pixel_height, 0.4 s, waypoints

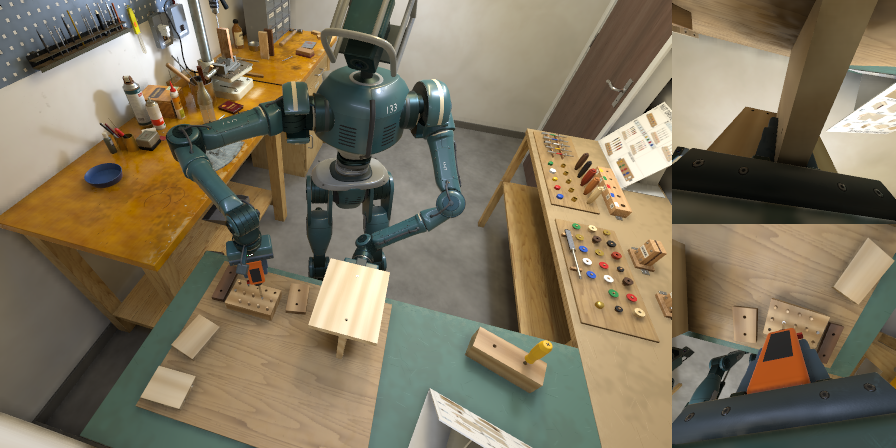R -184 776 519, 1 100 1, -97 1 -26, 42. L 96 865 498, -25 -2 -97, 97 0 -25, 18. Base. Camera 978, 4 74 67, 100 -5 0

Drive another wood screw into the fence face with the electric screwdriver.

R254269205500500500490 L352295114500500500483 B500500500
